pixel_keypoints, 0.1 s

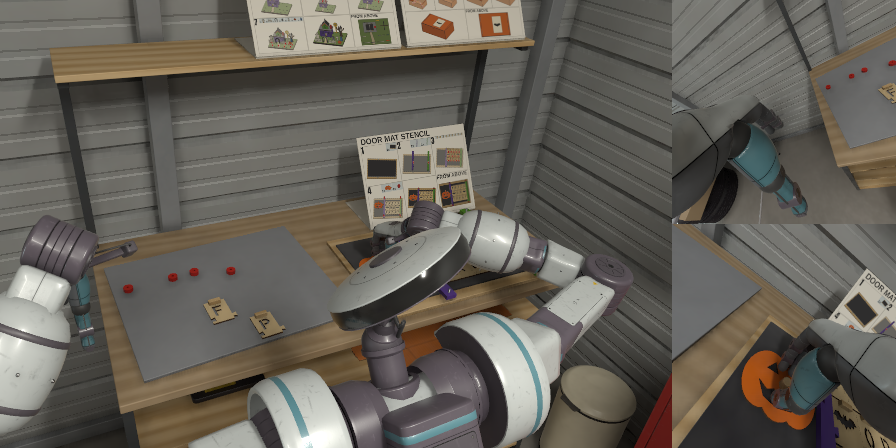R 139 106 1694, -8 79 61, -44 -57 69, 34, tips 22 28 153, 29 82 155, 6 83 154. L -470 169 1041, -6 85 52, 65 43 -62, 119, tips 21 14 152, 30 -130 154, 6 -130 154. Base. Camera 1021, 6 -85 -53

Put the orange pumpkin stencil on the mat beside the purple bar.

R552499496552558494541538498t500501500i500503500m500503500 B500500500
